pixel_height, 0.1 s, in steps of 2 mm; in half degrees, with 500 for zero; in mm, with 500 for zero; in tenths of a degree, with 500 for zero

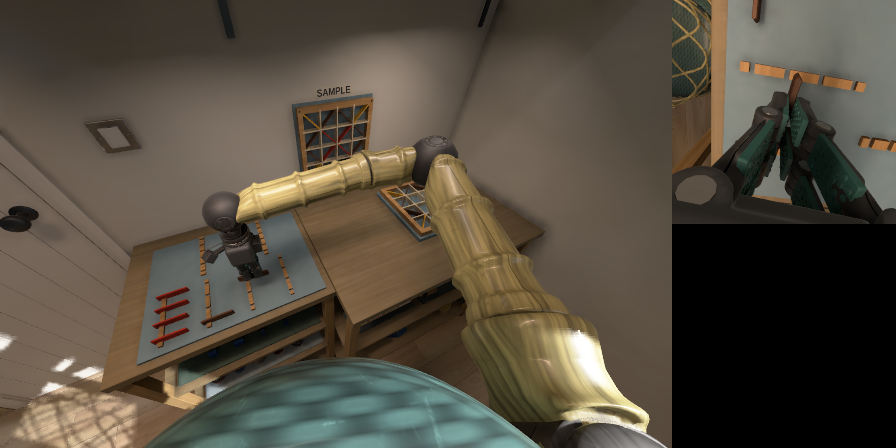R -241 550 361, -1 100 0, -31 0 95, 5. Base. Camera 1457, 0 70 71, 100 0 0

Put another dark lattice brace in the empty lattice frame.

R270264453500506499495 B500500500
